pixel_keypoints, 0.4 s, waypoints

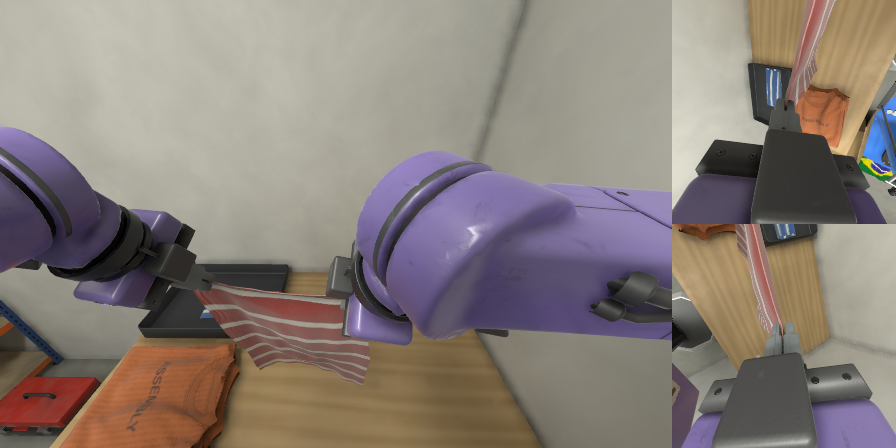R 23 100 299, -17 44 88, 14 -88 46, 6. L -197 82 325, 9 47 88, -15 88 -45, 2. Base. Head 0 30. Camera 1572, 0 -87 -50

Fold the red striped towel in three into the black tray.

R546577521514621517516596510 L291536519363591516367573509 B500500502
